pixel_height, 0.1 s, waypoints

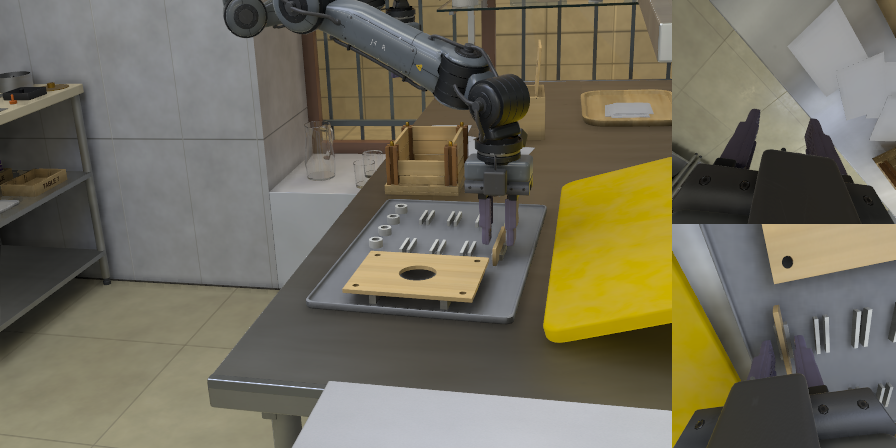R 217 485 1238, 0 100 0, -95 0 31, 26. L 135 382 2065, 0 100 1, 40 0 -92, 56. Base. Camera 523, -2 34 94, 100 7 0

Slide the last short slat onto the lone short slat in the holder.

R498239030500499500474 L402073142 B500500500
